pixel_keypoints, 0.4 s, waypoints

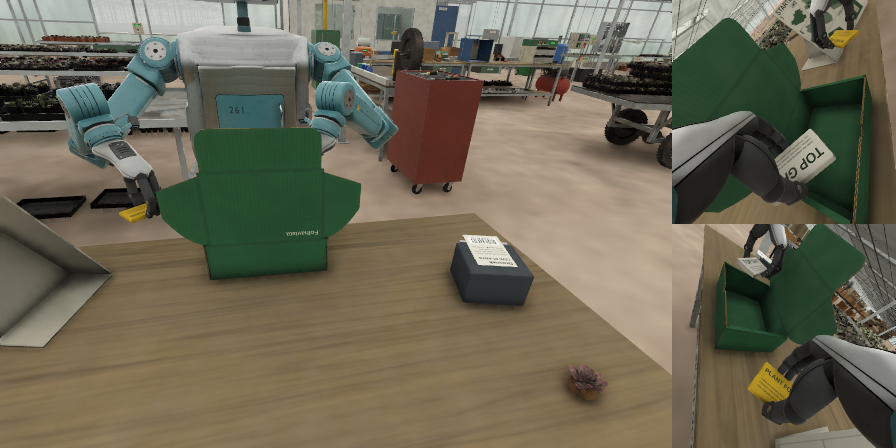R -400 -38 726, -3 87 49, 82 30 -48, 45, tips 15 15 124, 21 75 126, 4 76 126. L -70 -60 761, -3 87 50, 48 -42 77, 50, tips 14 -9 124, 21 -74 126, 4 -75 126. Base. Camera 1287, 3 -87 -49

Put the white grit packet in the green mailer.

R296389500304467496317477505t500513498i500491499m500495499 L413391464430468453406479480t500485499i500509499m500505499 B500500500
